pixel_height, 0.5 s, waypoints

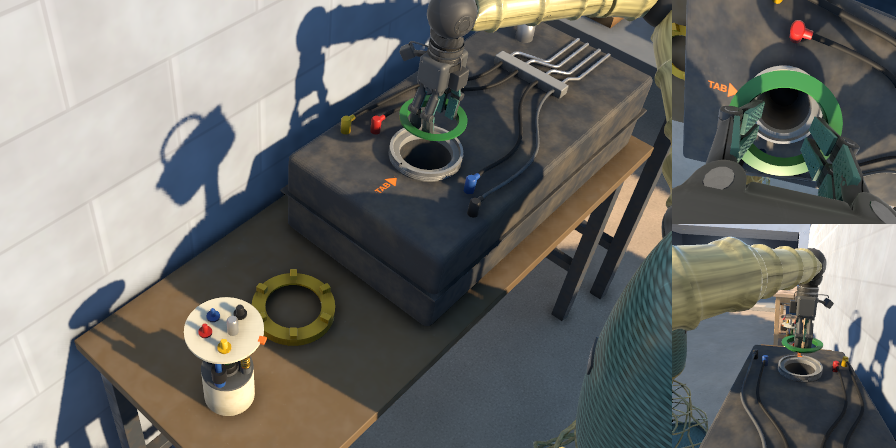R 239 1033 1255, -1 100 0, 68 1 73, 67. Base. Camera 1349, 4 73 68, 100 -5 0

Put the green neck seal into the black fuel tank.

R432119305500501499501 B500500500
